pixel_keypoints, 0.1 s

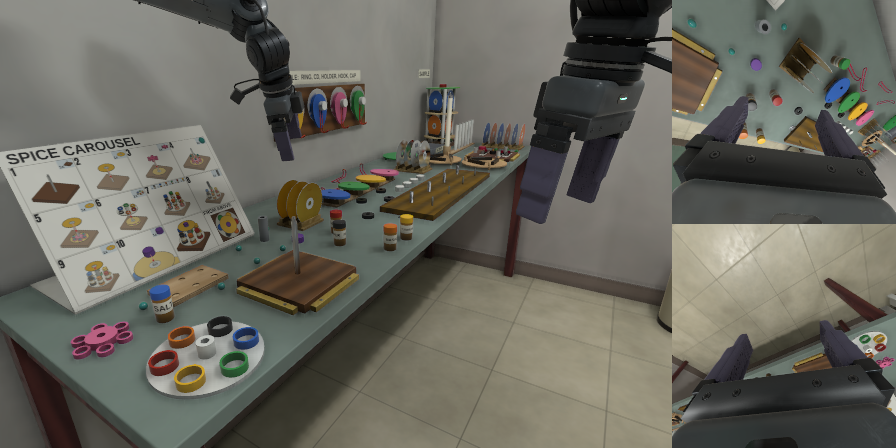R 241 -28 428, -5 89 45, -81 23 -53, 94. L -104 -185 917, 15 76 63, 8 -65 76, 94. Base. Camera 1164, -3 -94 -35

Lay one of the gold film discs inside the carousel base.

R760285499 L446306433465372435454407422
